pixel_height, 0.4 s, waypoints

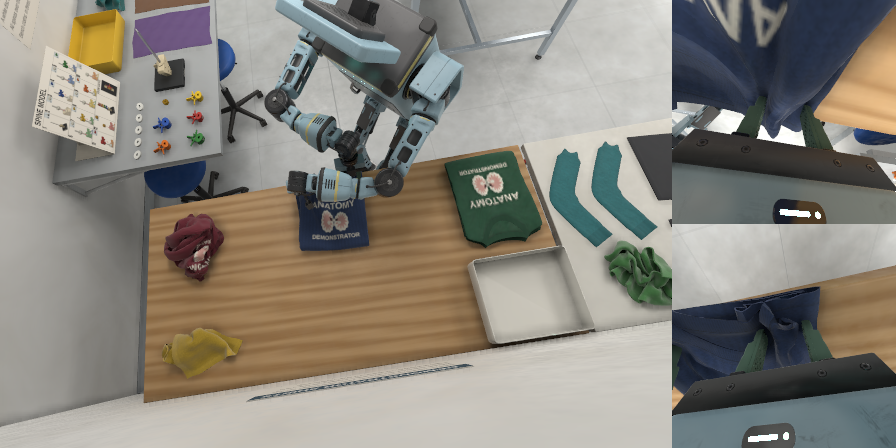R -46 1248 611, 2 98 -20, 98 1 17, 48. L -234 1247 585, -6 94 34, -99 0 -15, 48. Base. Camera 1270, -8 94 32, 100 9 0

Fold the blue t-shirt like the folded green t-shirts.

R353177045498500508507 L301185045501500493509 B500500500
